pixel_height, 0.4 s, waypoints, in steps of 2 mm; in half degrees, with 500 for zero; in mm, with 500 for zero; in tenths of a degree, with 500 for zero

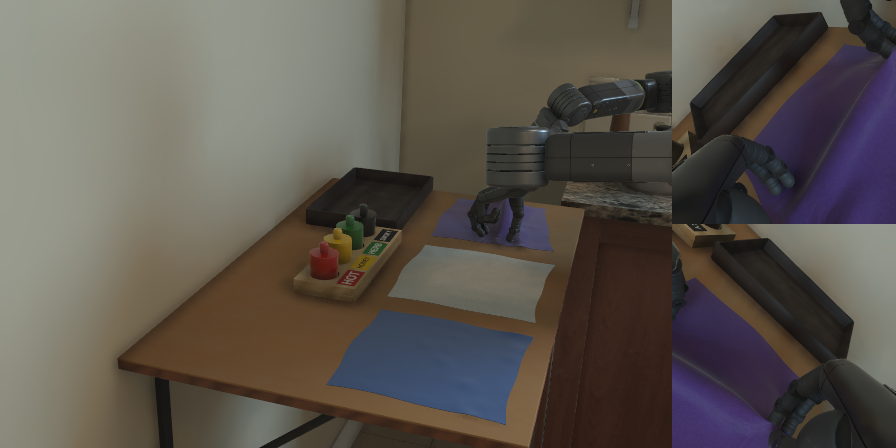R 390 586 1731, -1 100 1, -98 -1 20, 0, tips 15 42 122, 24 56 124, 6 56 124, -10 43 56, -22 42 51. L 333 616 1552, 0 100 1, 82 0 -57, 42, tips 15 -19 124, 24 -75 125, 6 -76 125, -10 -40 65, -21 -39 59. Base. Camera 1531, 0 36 93, 100 -1 0

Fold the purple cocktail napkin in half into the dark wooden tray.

R509185477t502514494i498492497m499493497r500500500l500500500 L497231458500500500504t500502500i500497500m500500500r500500501l500500500 B500500500
